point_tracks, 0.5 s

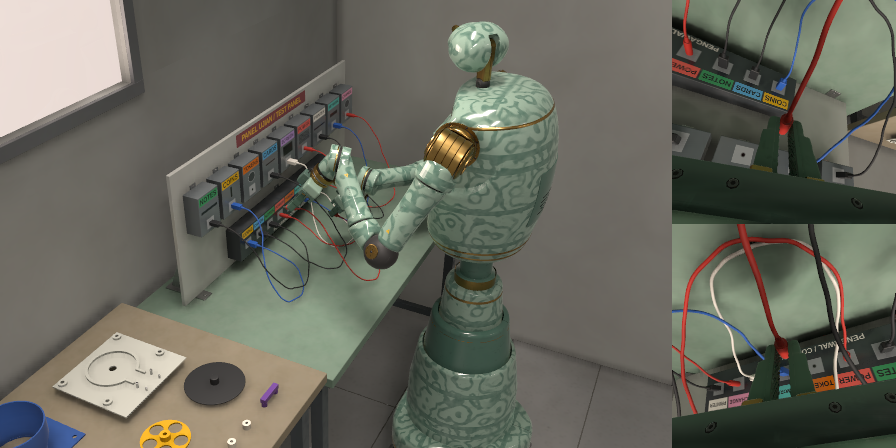R -4 -40 2379, -49 43 76, -65 40 -65, 11. L -125 -55 2144, -64 58 50, -21 50 -84, 11. Base. Camera 1290, 0 -86 -51
0: (352.9, 193.4, 2.288)
1: (336.9, 208.8, 2.389)
2: (330.6, 212.6, 2.369)
10: (317.8, 178.5, 2.084)
11: (290.3, 206.5, 2.131)
12: (293.1, 201.3, 2.157)
base: (0.000, 0.000, 0.000)

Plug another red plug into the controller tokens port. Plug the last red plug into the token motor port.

0: (328.4, 187.2, 2.342)
1: (308.7, 205.4, 2.427)
2: (305.8, 208.1, 2.412)
10: (295.1, 167.1, 2.098)
11: (270.7, 190.9, 2.167)
12: (274.1, 188.0, 2.182)
